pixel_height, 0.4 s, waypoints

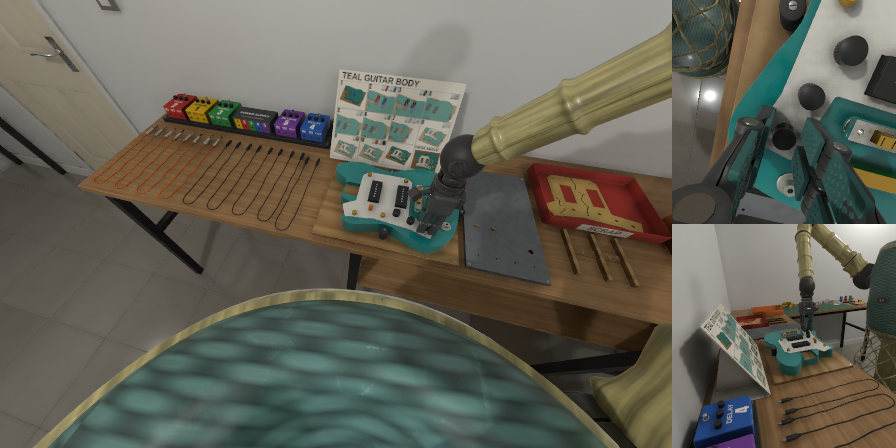R 257 549 386, 0 100 0, 25 0 97, 28. Base. Head 7 55. Camera 636, 0 82 57, 100 0 0

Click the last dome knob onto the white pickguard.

R432215124500500500500 B500500500 E500500
